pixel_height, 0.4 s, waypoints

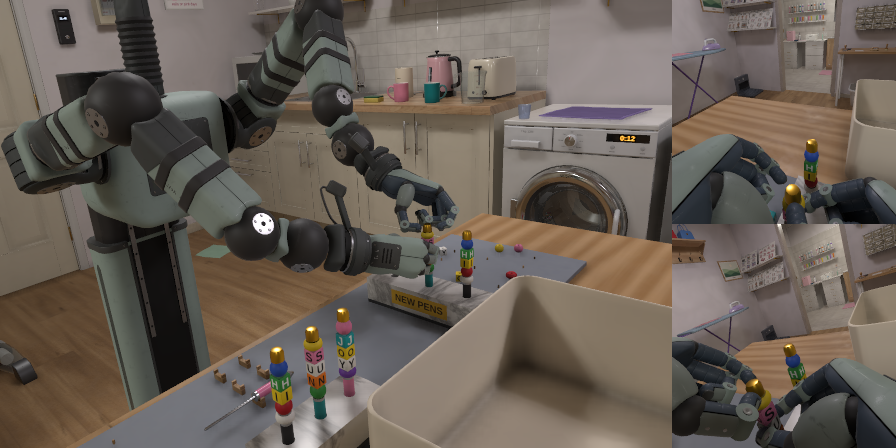R 113 297 719, 55 37 75, 81 0 -59, 3, tips 13 27 104, 14 48 105, 5 37 53, -8 35 47. L 118 270 723, 3 71 -70, -100 0 -5, 12, tips 14 -22 90, 14 -57 92, 5 -37 62, -8 -34 56. Base. Camera 410, -3 32 95, 100 8 0

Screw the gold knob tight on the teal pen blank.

R426249114500500500497t504532484i507469480m500501500r500501500 L428231141t500500500i500501500m500500500r500500500 B500500500
